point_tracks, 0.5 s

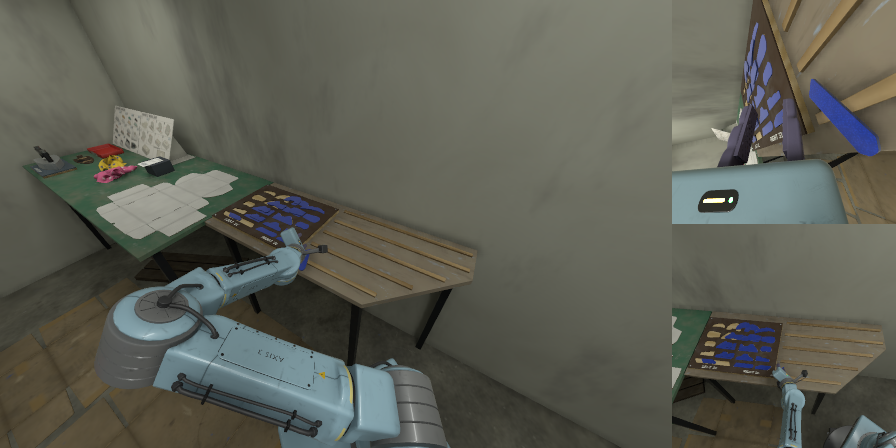R -117 75 798, 14 -21 97, 40 91 14, 31. Head -26 38. Camera 620, 0 -79 -62
0: (290.9, 256.0, 0.682)
1: (299.1, 237.5, 0.794)
2: (305.2, 250.4, 0.801)
head: (-0.456, 0.663)

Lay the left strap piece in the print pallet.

0: (293.0, 280.8, 0.665)
1: (296.8, 252.1, 0.764)
2: (311.4, 256.5, 0.764)
